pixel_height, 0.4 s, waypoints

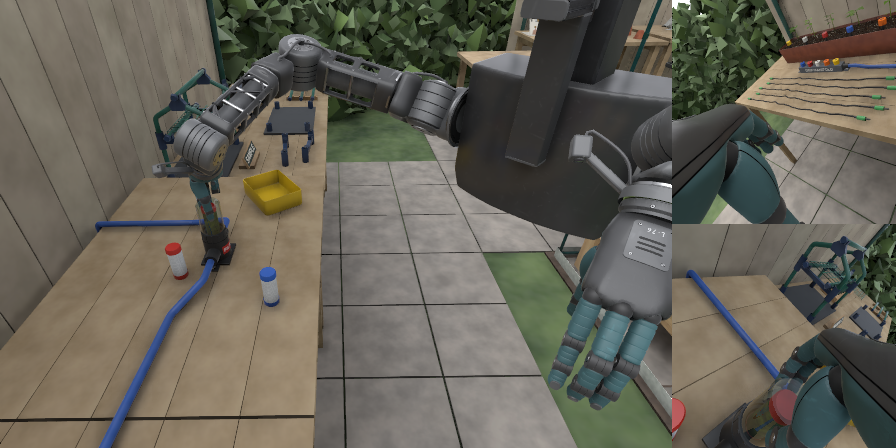R -298 477 752, -1 100 1, -38 -1 93, 44, tips 12 18 124, 24 76 125, 7 78 125, -10 43 56. L 236 330 263, -13 99 -3, 53 9 84, 96, tips 15 12 123, 21 -106 124, 4 -106 125, -13 -107 122. Camera 614, -1 57 82, 100 1 0

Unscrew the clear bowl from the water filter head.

R207209136499413499485t507547481i497476493m498473491r500500500 L571339283500500500500
